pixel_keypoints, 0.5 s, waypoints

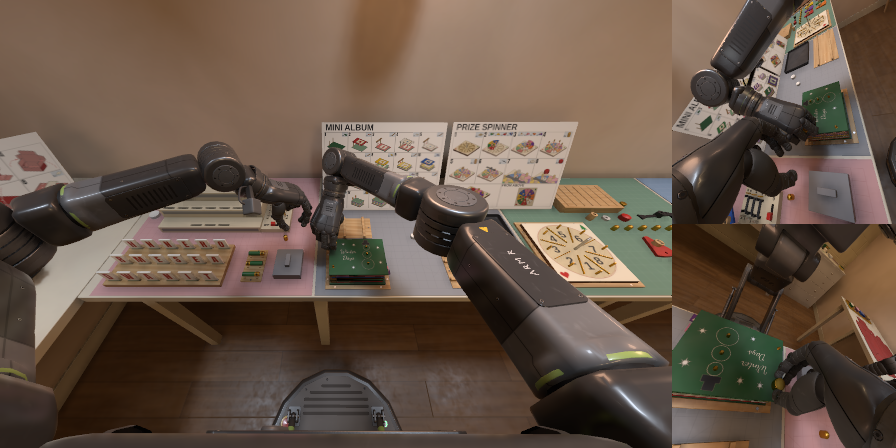R -9 51 651, 1 66 75, -33 71 -62, 14, tips 15 32 125, 24 61 126, 6 60 126, -10 41 66, -21 39 59. L -106 -1 572, 0 67 74, -87 37 -33, 28, tips 15 -25 125, 24 -68 125, 6 -68 126, -10 -40 66, -21 -39 59. Base. Head 0 47. Camera 601, 0 -66 -75

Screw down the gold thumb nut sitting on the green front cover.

R495482502500523489493526515t502517494i498490496m499493497r500500496l501501497 L450442500451502502465494498t500500500i500500500m500500500r500500500l500500500 B500500500
